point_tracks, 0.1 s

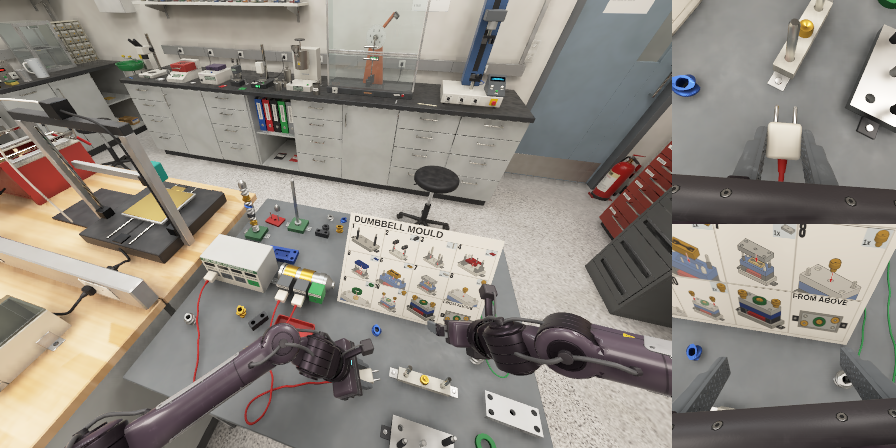R 294 252 617, 2 24 97, 100 2 -3, 110. L 73 381 629, 55 56 61, 12 68 -73, 32. Base. Camera 757, 0 -73 -68
0: (481.3, 335.0, 0.501)
1: (428.0, 324.6, 0.619)
2: (481.7, 326.5, 0.615)
10: (338.0, 364.7, 0.555)
11: (366.2, 387.0, 0.610)
12: (362.1, 363.9, 0.648)
base: (0.000, 0.000, 0.000)

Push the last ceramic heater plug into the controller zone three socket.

0: (481.2, 335.1, 0.500)
1: (427.9, 324.7, 0.618)
2: (481.7, 326.6, 0.615)
10: (328.1, 356.5, 0.527)
11: (357.6, 370.3, 0.597)
12: (355.4, 361.4, 0.611)
